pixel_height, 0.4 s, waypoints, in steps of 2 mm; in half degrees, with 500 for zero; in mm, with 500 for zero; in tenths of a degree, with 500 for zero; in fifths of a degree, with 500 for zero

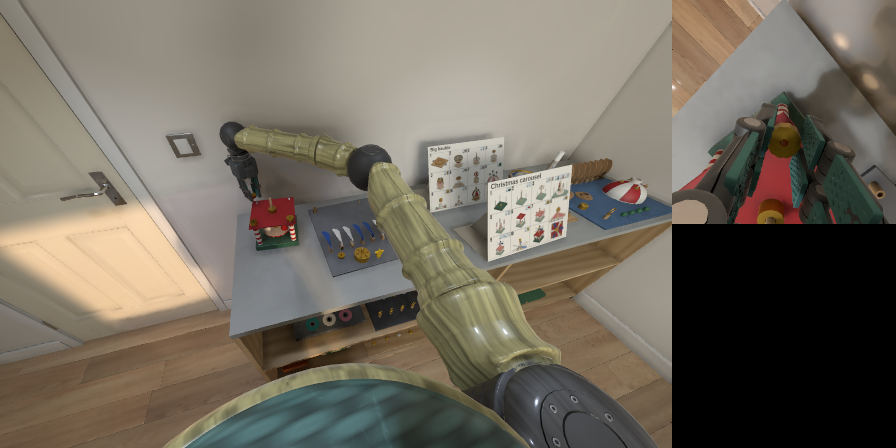R -337 517 747, 1 100 0, 70 -1 72, 23. Base. Head -21 42. Camera 1488, 0 68 74, 100 0 0

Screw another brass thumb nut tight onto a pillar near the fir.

R253194483499500500477 B500500500
